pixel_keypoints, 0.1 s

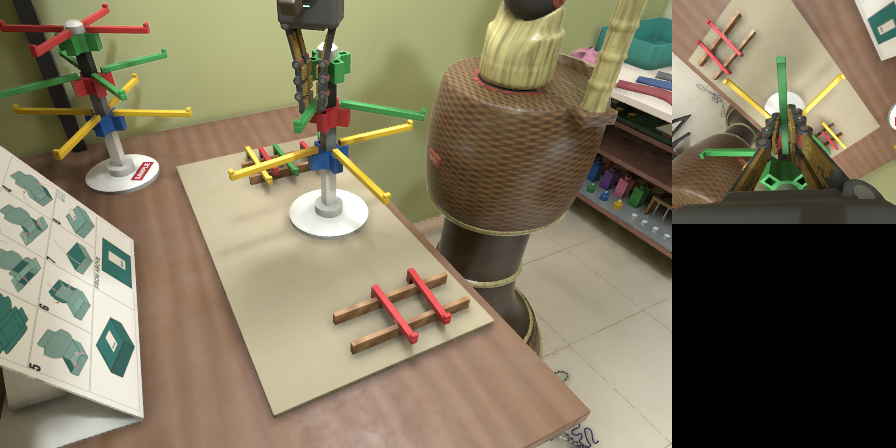R -38 -208 766, 0 78 62, -97 -16 20, 11. Base. Camera 634, 0 -78 -62

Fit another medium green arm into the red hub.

R474203502482317503470315500 B500500500
